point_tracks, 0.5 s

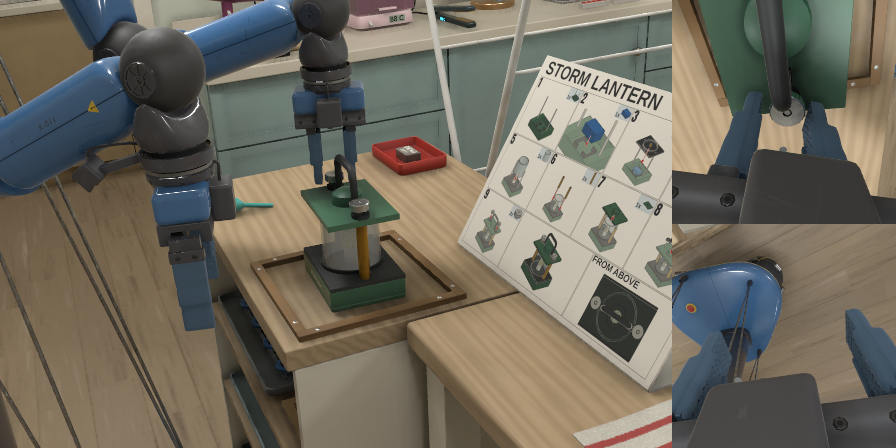R -134 67 817, 9 91 40, 10 39 -92, 94. L -1 -73 1146, 8 91 40, -100 8 3, 35. Base. Camera 539, -8 -91 -40
0: (180.7, 177.6, 0.769)
1: (202.9, 265.1, 0.869)
2: (197.4, 318.3, 0.765)
10: (326.7, 87.4, 1.098)
11: (314.3, 172.7, 1.147)
12: (353.6, 169.6, 1.145)
base: (0.000, 0.000, 0.000)

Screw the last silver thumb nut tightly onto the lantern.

0: (180.2, 177.5, 0.769)
1: (202.6, 264.9, 0.869)
2: (197.0, 318.2, 0.765)
10: (321.0, 89.4, 1.093)
11: (323.1, 177.9, 1.127)
12: (333.6, 169.0, 1.156)
